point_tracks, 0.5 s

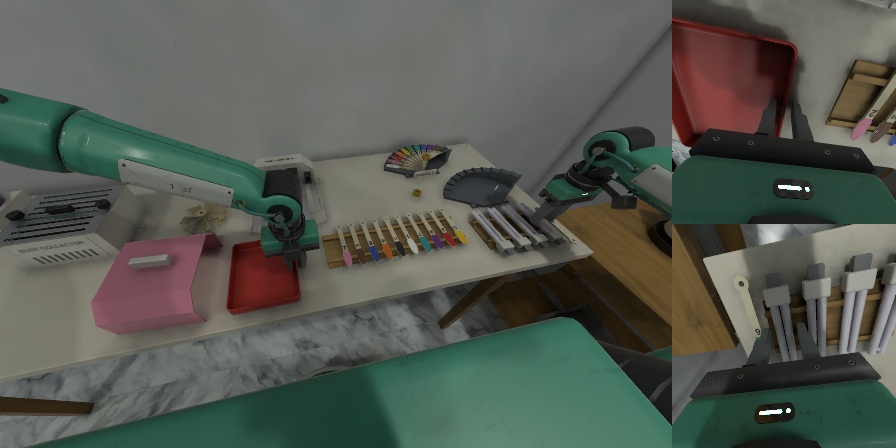R 557 -16 602, 0 65 76, -98 17 -14, 38. L -93 93 533, -1 66 75, 98 -16 15, 22. Base. Head -12 49. Camera 481, 0 -66 -75
0: (579.1, 181.6, 0.511)
1: (551.5, 215.3, 0.606)
2: (533.1, 218.8, 0.598)
10: (288.1, 229.7, 0.442)
11: (304.5, 260.3, 0.536)
12: (286.7, 263.5, 0.530)
base: (0.000, 0.000, 0.000)
head: (-0.202, 0.851)

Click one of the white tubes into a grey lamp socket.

0: (573.9, 186.8, 0.522)
1: (544.1, 219.8, 0.616)
2: (533.1, 221.9, 0.611)
10: (284.6, 197.7, 0.395)
11: (311.4, 235.1, 0.490)
12: (283.9, 240.9, 0.484)
head: (-0.200, 0.851)
